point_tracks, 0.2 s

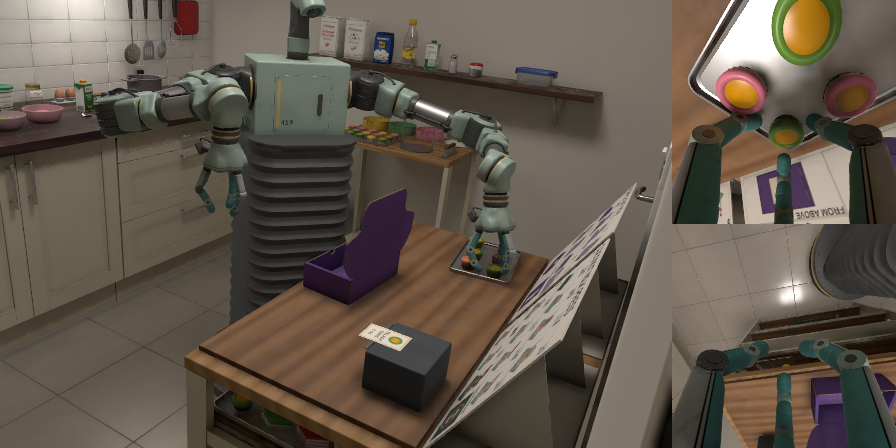R -249 -40 1311, -8 93 36, 94 -5 33, 42, tips 0 -29 147, 25 14 147, -25 15 147. L 391 105 1440, 2 99 13, 59 -12 80, 57, tips 0 37 147, 32 -18 147, -32 -18 146. Base. Camera 1454, 8 -93 -37
0: (224.4, 153.4, 1.267)
1: (210.0, 205.9, 1.301)
2: (237.5, 204.8, 1.321)
3: (0.000, -0.029, 0.147)
4: (0.025, 0.014, 0.147)
5: (-0.025, 0.015, 0.147)
10: (494.4, 217.2, 1.424)
11: (499.3, 262.8, 1.471)
12: (487.4, 268.3, 1.409)
13: (0.000, 0.037, 0.147)
14: (0.032, -0.018, 0.147)
15: (-0.032, -0.018, 0.146)
base: (0.000, 0.000, 0.000)

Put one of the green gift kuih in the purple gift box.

0: (224.3, 153.3, 1.267)
1: (209.9, 205.8, 1.301)
2: (237.5, 204.8, 1.321)
3: (0.000, -0.028, 0.147)
5: (-0.025, 0.014, 0.147)
10: (494.1, 219.3, 1.426)
11: (499.0, 264.8, 1.473)
12: (487.1, 270.4, 1.412)
13: (0.000, 0.036, 0.147)
15: (-0.032, -0.019, 0.146)
